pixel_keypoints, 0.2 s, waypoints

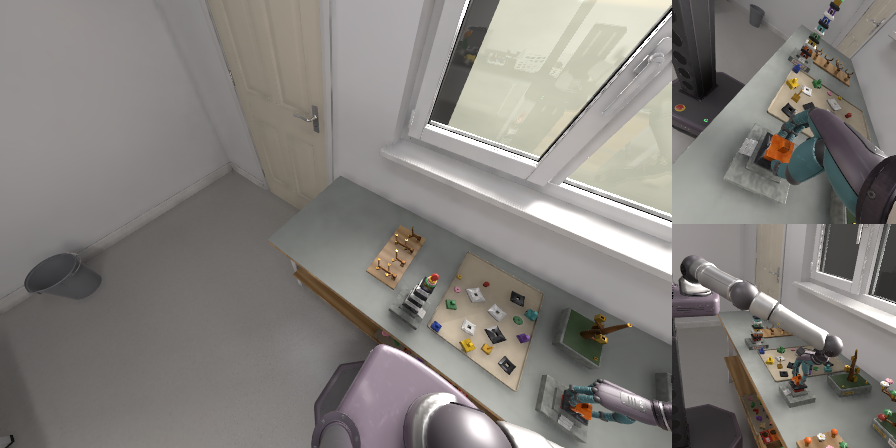R 719 531 649, -11 69 72, -78 -51 37, 34, tips 14 22 124, 23 72 125, 6 72 125, -10 43 56, -22 42 51. Base. Camera 933, 0 -60 -80

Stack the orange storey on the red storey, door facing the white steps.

R785764508751780511735763503t501517496i499492498m500492498r500500500l501500501 B500500500
